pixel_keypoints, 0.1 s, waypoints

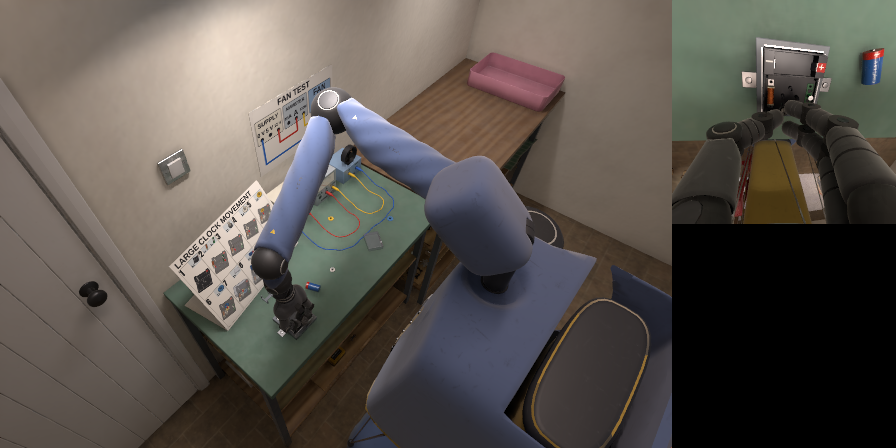R -117 306 1283, 14 60 79, 62 -68 40, 0, tips 0 -12 176, 15 10 178, -15 8 178. Base. Camera 1233, -1 -65 -76

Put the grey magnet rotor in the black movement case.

R454618504460646503464639503t500501499i500498500m500500501 B500500500
